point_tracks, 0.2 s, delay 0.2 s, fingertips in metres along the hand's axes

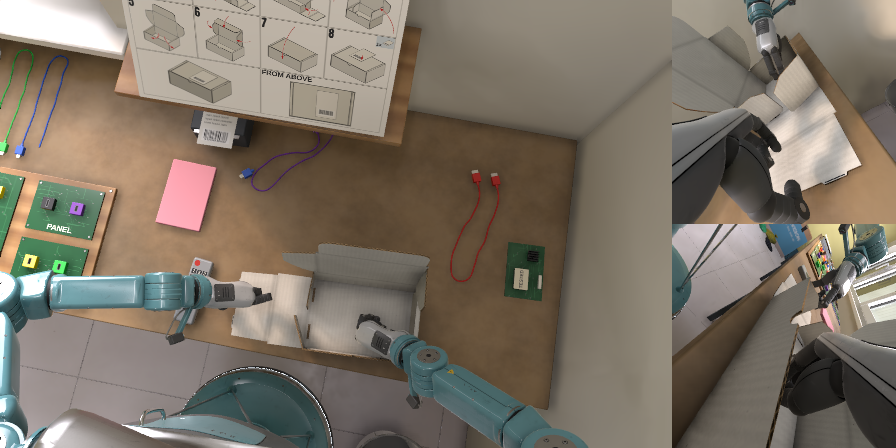R 85 213 1250, 12 -14 98, -94 -32 7, 0, tips 15 45 122, 22 54 125, 4 50 126. L -189 163 1262, 10 21 97, -99 14 7, 27, tips 16 -18 106, 16 -76 107, 6 -44 74. Base. Camera 1286, 0 -22 -98
0: (372.3, 343.8, 1.132)
1: (380.2, 326.1, 1.249)
2: (371.1, 322.9, 1.250)
3 thumb: (0.015, 0.045, 0.122)
4 index: (0.022, 0.054, 0.125)
5 middle: (0.004, 0.050, 0.126)
10: (230.2, 295.2, 1.146)
11: (234.9, 301.5, 1.264)
12: (256.5, 298.7, 1.261)
13 thumb: (0.016, -0.018, 0.106)
14 index: (0.016, -0.076, 0.107)
15 middle: (0.006, -0.044, 0.074)
base: (0.000, 0.000, 0.000)

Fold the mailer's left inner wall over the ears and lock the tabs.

0: (371.4, 342.2, 1.147)
1: (379.7, 324.8, 1.264)
2: (370.7, 321.7, 1.265)
3 thumb: (0.014, 0.046, 0.122)
4 index: (0.022, 0.052, 0.125)
5 middle: (0.004, 0.050, 0.125)
10: (230.3, 296.0, 1.165)
11: (234.8, 302.2, 1.283)
12: (256.1, 299.4, 1.280)
13 thumb: (0.016, -0.018, 0.107)
